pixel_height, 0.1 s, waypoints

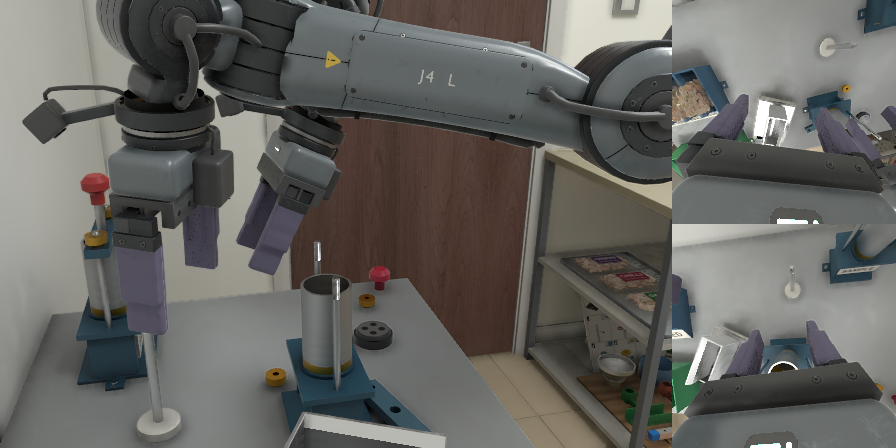R -86 268 645, -43 89 -14, -31 0 95, 61. L -132 228 477, -6 99 8, 20 -7 98, 94. Camera 496, 0 35 94, 100 1 0

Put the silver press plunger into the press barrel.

R213262213499491502499 L176282268
